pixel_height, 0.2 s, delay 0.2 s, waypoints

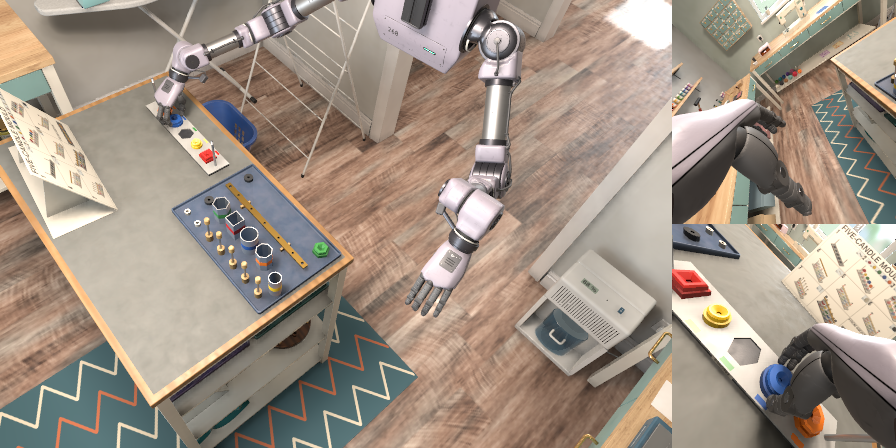R -446 1259 1287, -3 100 -1, -55 -2 -83, 46, tips 15 16 124, 23 76 125, 5 77 125, -12 43 56, -28 40 51. L 299 1000 536, 0 100 0, 63 0 78, 96, tips 15 12 123, 26 -105 124, 5 -106 125, -16 -106 122, -40 -102 103. Base. Camera 1292, 7 82 57, 100 -9 0

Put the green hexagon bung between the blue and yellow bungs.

R174116037501500500509t500497500i501505500m500505500r500498509l500497508 L426285293 B500500500
